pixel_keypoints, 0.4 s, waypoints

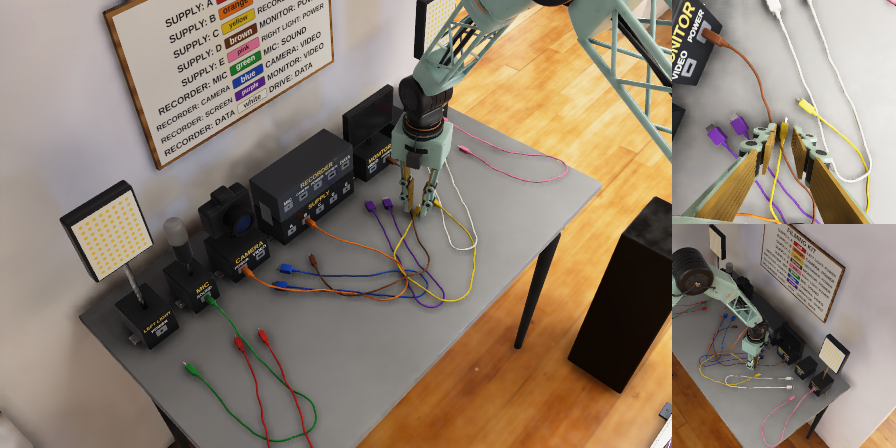R 201 -51 1564, 4 67 74, 92 27 -30, 28. Base. Camera 1168, -4 -67 -74

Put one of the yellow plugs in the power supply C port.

R579427497569468503588477502
